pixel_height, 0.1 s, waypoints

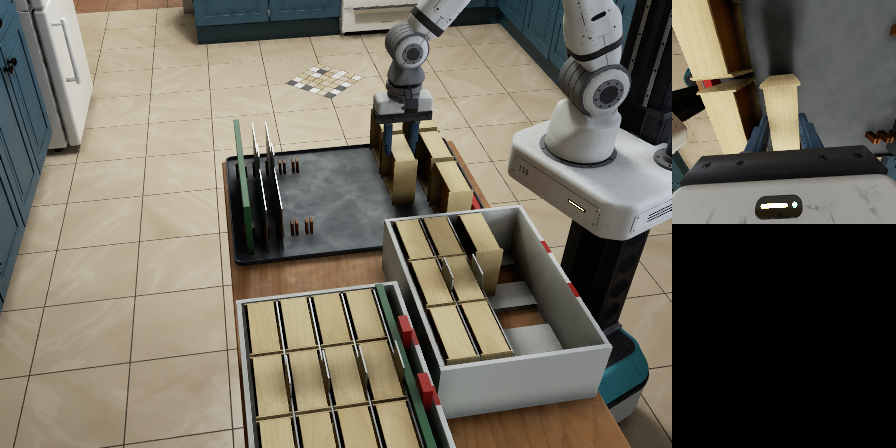R 130 765 1235, -1 100 0, -99 -1 -17, 39. Base. Camera 876, 0 62 79, 100 0 0

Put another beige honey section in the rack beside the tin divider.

R400134142500500500494 B499500500
